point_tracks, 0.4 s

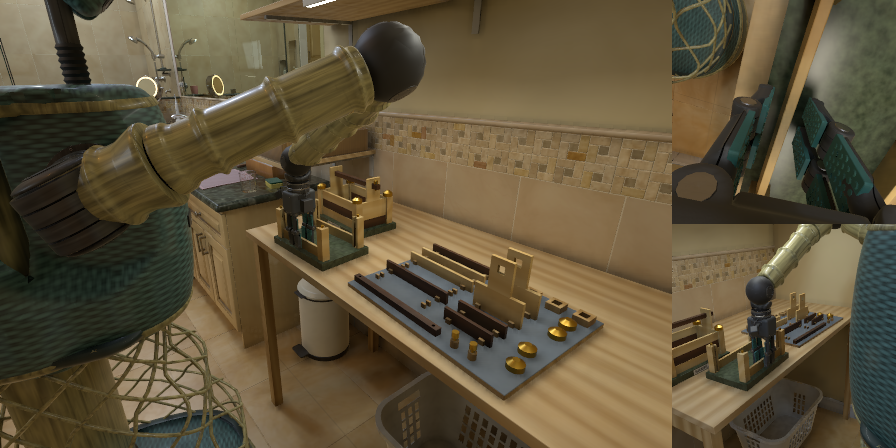R -101 42 1109, 3 93 36, 79 -24 57, 30. Base. Camera 491, -3 -93 -36
0: (298.0, 198.3, 1.066)
1: (293.3, 239.5, 1.095)
2: (307.6, 235.0, 1.123)
base: (0.000, 0.000, 0.000)

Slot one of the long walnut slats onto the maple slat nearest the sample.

0: (298.3, 182.9, 1.048)
1: (293.6, 225.2, 1.077)
2: (308.0, 221.0, 1.105)
